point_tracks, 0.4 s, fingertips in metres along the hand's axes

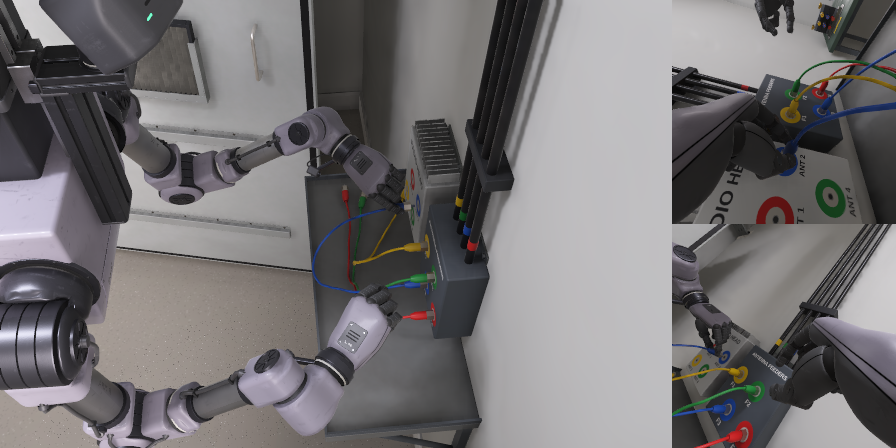R 77 135 1084, 53 -17 83, 29 -88 -37, 13, tips 15 27 125, 22 67 126, 5 43 74, -11 40 66, -27 38 59. L 126 -40 1301, 73 50 47, -25 -45 86, 2, tips 15 -35 124, 22 -60 126, 5 -45 62, -12 -43 55, -28 -41 51. Base. Camera 1211, -1 -62 -79
0: (343.7, 324.5, 0.985)
1: (377.8, 311.3, 1.090)
2: (384.1, 294.9, 1.078)
3 thumb: (0.015, 0.027, 0.125)
4 index: (0.022, 0.067, 0.126)
5 middle: (0.005, 0.043, 0.074)
6 ring: (-0.011, 0.040, 0.066)
7 little: (-0.027, 0.038, 0.059)
10: (355.2, 171.3, 1.244)
11: (395.7, 200.9, 1.310)
12: (399.4, 205.6, 1.291)
13 thumb: (0.015, -0.035, 0.124)
14 index: (0.022, -0.060, 0.126)
15 middle: (0.005, -0.045, 0.062)
16 ring: (-0.012, -0.043, 0.055)
17 little: (-0.028, -0.041, 0.051)
base: (0.000, 0.000, 0.000)

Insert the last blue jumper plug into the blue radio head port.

0: (344.0, 324.2, 0.985)
1: (378.0, 311.2, 1.090)
2: (384.4, 294.5, 1.078)
3 thumb: (0.014, 0.027, 0.125)
4 index: (0.022, 0.066, 0.126)
10: (362.6, 169.3, 1.245)
11: (402.2, 200.2, 1.310)
12: (405.5, 204.4, 1.293)
13 thumb: (0.018, -0.048, 0.120)
14 index: (0.021, -0.048, 0.122)
16 ring: (-0.012, -0.043, 0.056)
17 little: (-0.028, -0.040, 0.051)
